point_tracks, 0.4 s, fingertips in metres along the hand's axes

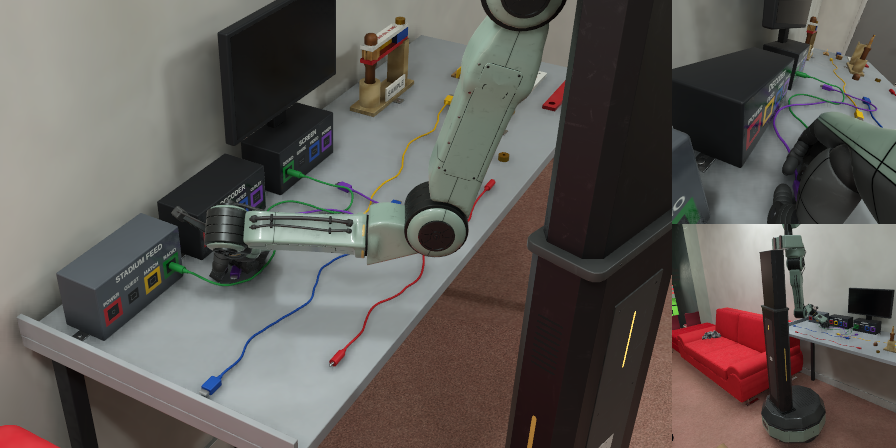R -207 87 1795, -33 65 68, 52 -48 71, 5, tips 22 39 129, 24 73 131, 8 52 90, -13 49 80. Base. Camera 1073, 0 -83 -56
0: (243.5, 228.1, 1.713)
1: (222.8, 272.0, 1.787)
2: (230.7, 265.4, 1.804)
3 thumb: (0.022, 0.039, 0.129)
4 index: (0.024, 0.073, 0.131)
5 middle: (0.008, 0.052, 0.090)
6 ring: (-0.013, 0.049, 0.080)
base: (0.000, 0.000, 0.000)

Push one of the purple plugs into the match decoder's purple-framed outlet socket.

0: (261.3, 234.3, 1.697)
1: (239.7, 278.3, 1.770)
2: (247.4, 271.6, 1.788)
3 thumb: (0.023, 0.039, 0.128)
4 index: (0.024, 0.074, 0.131)
